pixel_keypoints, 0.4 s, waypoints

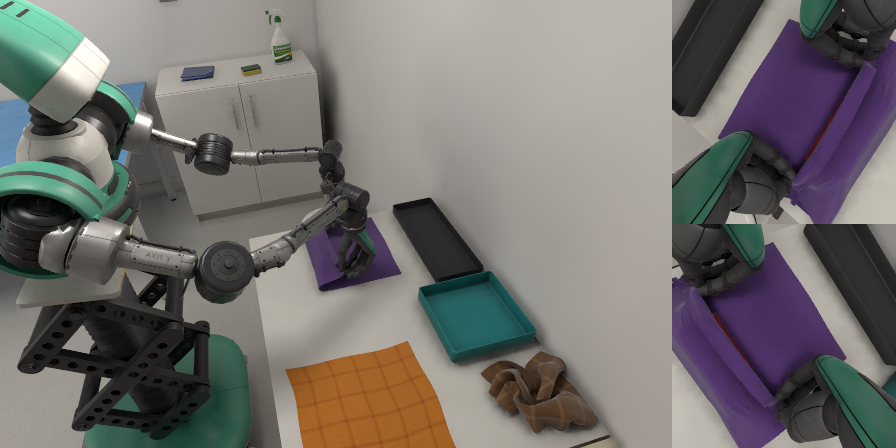R 17 112 1081, -43 86 29, 71 12 69, 0, tips 16 47 121, 21 58 126, 4 54 125, -12 50 122, -28 52 109. L -30 1 1228, -53 63 58, -84 -47 -26, 0, tips 14 -50 121, 23 -56 126, 4 -51 124, -12 -48 122, -28 -49 109. Base. Camera 802, -5 -78 -63

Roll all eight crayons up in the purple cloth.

R528504501503564498512565504t499486503i500501499m500505500r500510500l500510500 L513458502486495501495503502t501515503i498498499m500492501r500490499l500489500 B500500500
